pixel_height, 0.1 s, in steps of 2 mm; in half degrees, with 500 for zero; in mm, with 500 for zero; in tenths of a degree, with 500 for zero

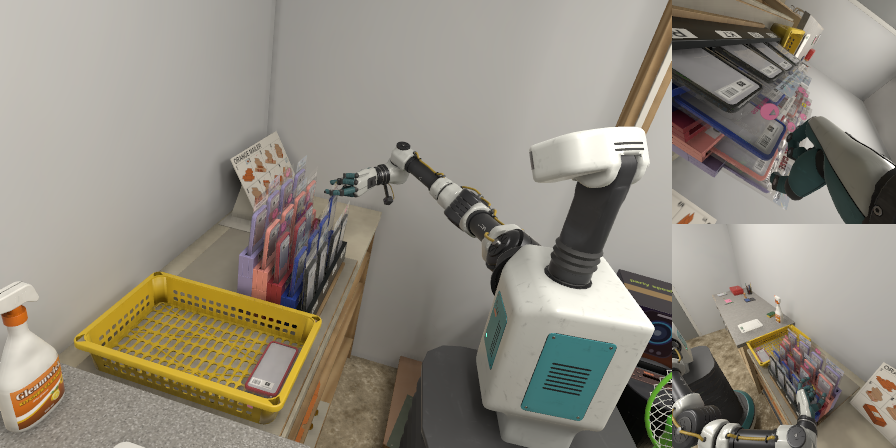R 61 530 1301, -97 15 18, -16 9 -98, 38, tips 14 22 124, 21 42 64, 3 108 125, -10 38 59, -21 38 54. Base. Camera 1650, 6 45 89, 99 -13 0

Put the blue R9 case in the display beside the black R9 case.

R332187557499500495485t500508499i500500500m501492502r500500500l501500500 B500500500
